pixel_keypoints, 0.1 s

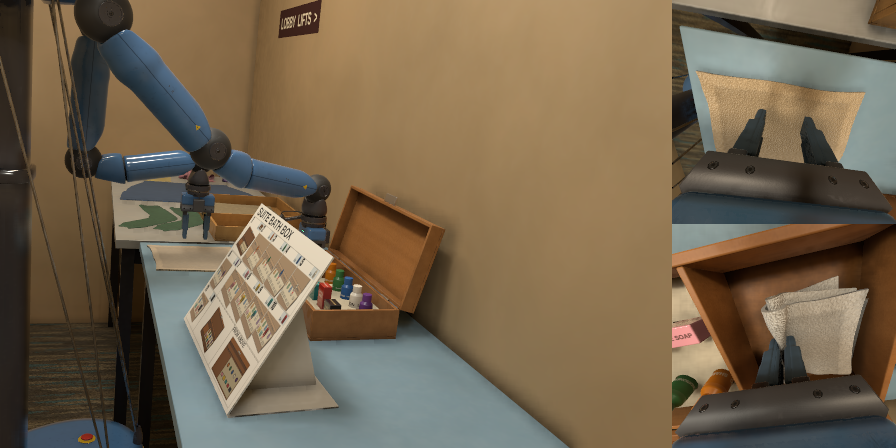R -75 124 1750, -11 97 20, -33 -23 92, 9. L -422 31 1939, -12 97 20, 95 5 32, 50. Base. Camera 1344, 11 -97 -20

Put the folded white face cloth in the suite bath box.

R477506494474572496471569491 L362455500 B500500500
